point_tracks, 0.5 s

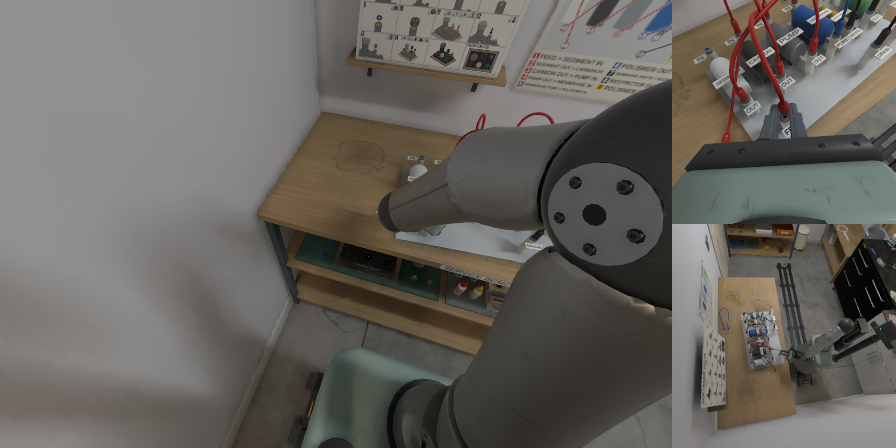R 243 -29 653, 58 -3 81, 66 61 -45, 14. Base. Camera 1422, 0 -59 -80
0: (417.2, 211.0, 0.556)
1: (427.5, 207.3, 0.661)
2: (438.6, 215.3, 0.646)
base: (0.000, 0.000, 0.000)

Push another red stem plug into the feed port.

0: (415.8, 214.6, 0.566)
1: (428.3, 212.0, 0.668)
2: (434.8, 216.7, 0.659)
